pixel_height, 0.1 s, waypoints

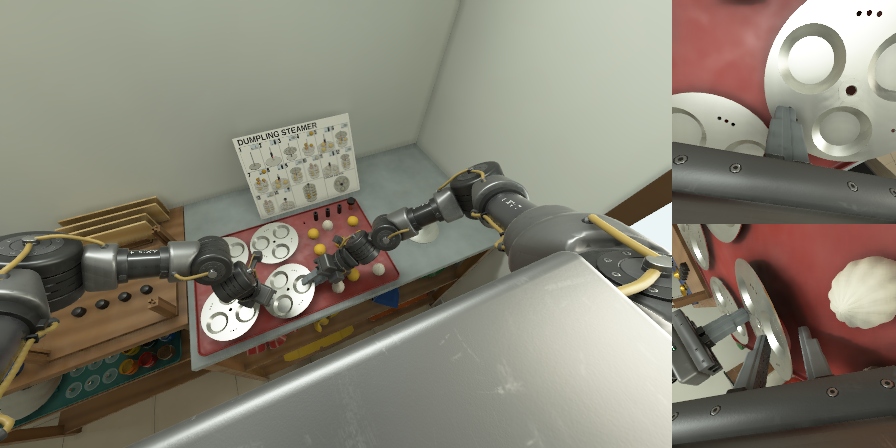R -80 708 288, -74 64 -22, 61 77 18, 33. L -216 723 251, 8 98 19, 92 0 -39, 0. Base. Head -22 54. Camera 746, 0 81 58, 100 0 0

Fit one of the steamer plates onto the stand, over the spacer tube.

R309281037500500500467 L264295021500499500501 B500500500 E496499
